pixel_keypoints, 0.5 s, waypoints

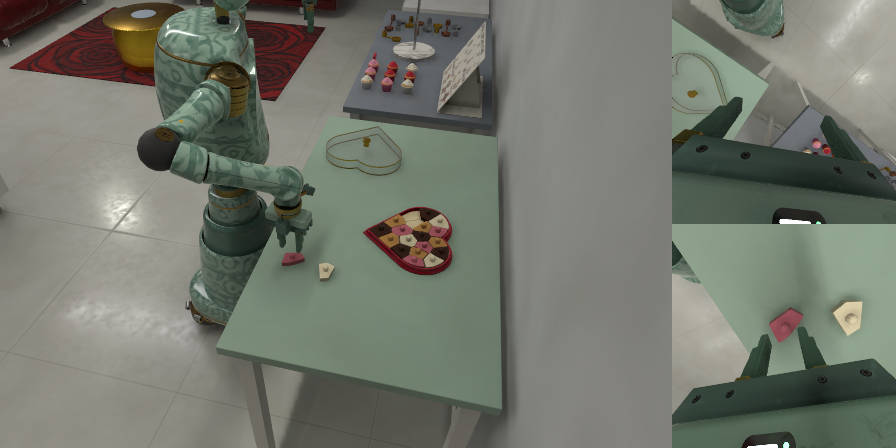R -120 55 1297, -1 74 68, 93 26 -27, 38. L -96 -714 1720, 0 74 67, -16 -66 73, 110. Base. Camera 1842, 1 -74 -67

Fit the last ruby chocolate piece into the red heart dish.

R454492517 L471147500 B500500500
